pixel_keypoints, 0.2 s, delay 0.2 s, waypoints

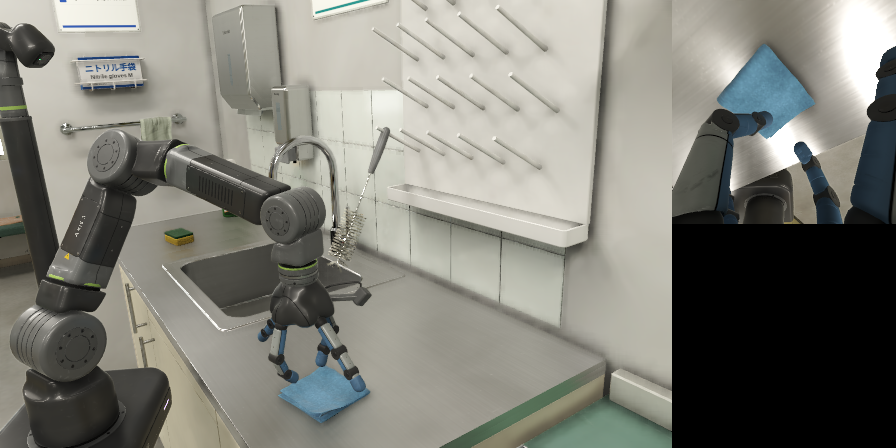R -46 227 836, 6 96 28, -71 24 -66, 41, tips 0 -29 146, 115 0 129, 0 29 146, -115 0 129. Camera 518, -6 -96 -28

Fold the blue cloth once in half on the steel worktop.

R462650509487731515457762514t500500500i500500499m500501500r501500500
